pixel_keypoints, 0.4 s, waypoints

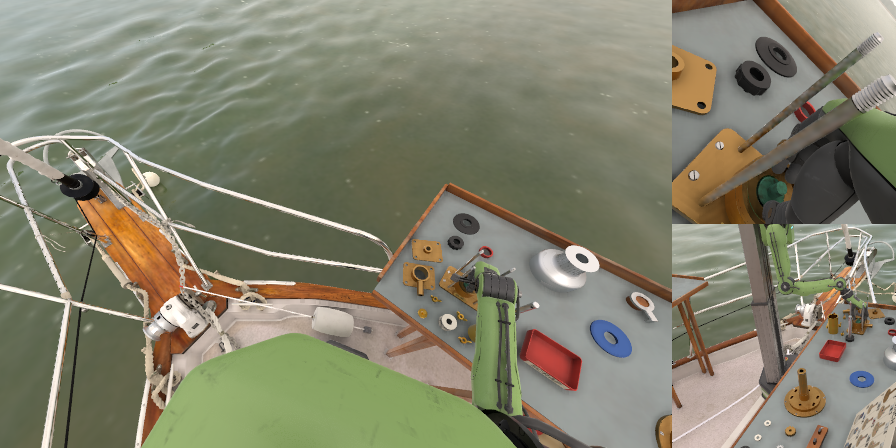R 442 194 732, 10 61 79, 57 -68 45, 25, tips 16 27 124, 23 68 125, 7 67 125, -10 40 65. Base. Camera 772, 0 -55 -83

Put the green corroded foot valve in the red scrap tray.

R649562502630597499635577505t499498500i500501500m500502500r500500501 B500500500
